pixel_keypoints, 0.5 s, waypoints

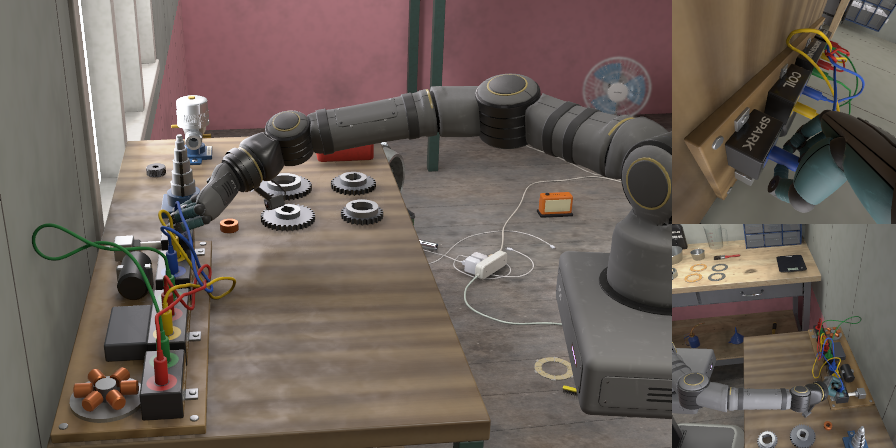R -236 1 1369, -89 38 24, -8 40 -91, 0, tips 12 30 90, 16 46 92, 5 39 51. Camera 645, 0 -90 -43

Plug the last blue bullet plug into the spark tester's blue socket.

R406446499333492499330500499t504516490i504484488m500499502
